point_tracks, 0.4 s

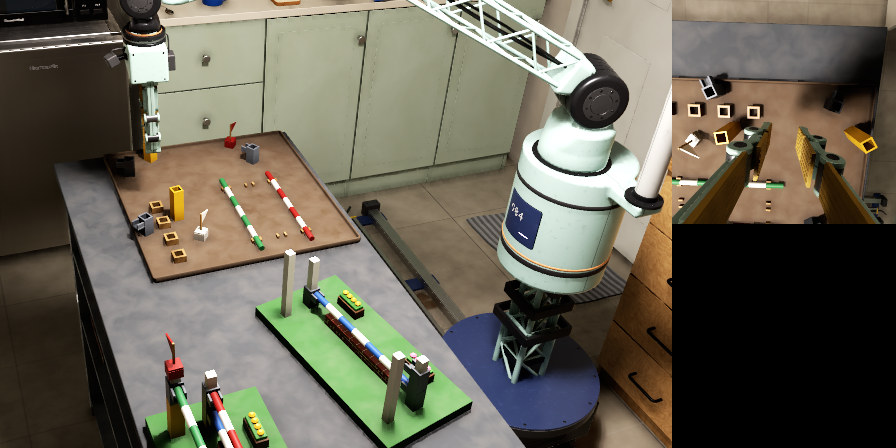R -423 -197 1889, -7 82 57, -31 -56 77, 38. Base. Camera 1122, 9 -81 -58
0: (146.9, 89.2, 1.820)
1: (151.9, 143.1, 1.867)
2: (148.4, 130.9, 1.911)
base: (0.000, 0.000, 0.000)

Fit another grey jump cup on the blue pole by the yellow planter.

0: (128.4, 89.9, 1.889)
1: (131.0, 141.8, 1.935)
2: (131.7, 129.7, 1.981)
